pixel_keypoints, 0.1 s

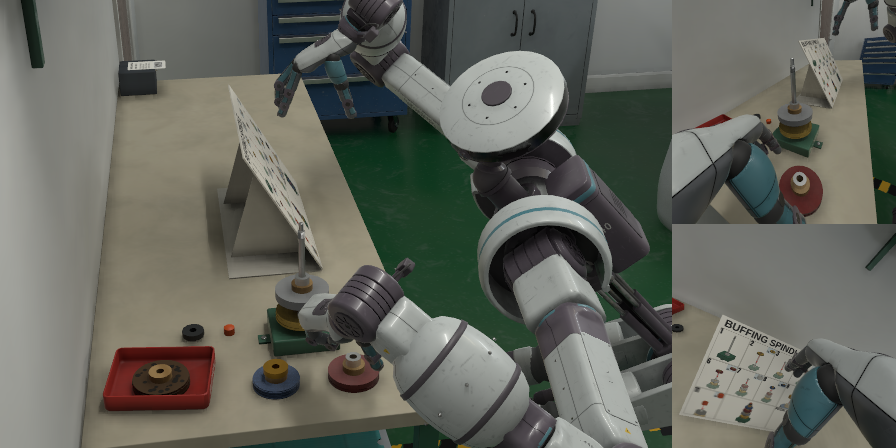R -40 -238 1875, 0 88 47, -100 -5 8, 119, tips 21 -14 152, 30 130 154, 6 130 154. L 14 204 1487, 25 64 73, 81 28 -51, 68, tips 21 2 153, 21 -118 155, 9 -54 93. Camera 961, 0 -88 -47

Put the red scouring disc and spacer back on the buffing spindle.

R479244500t500500500i500500500m500500500 L493629513t500500500i500500500m500500500
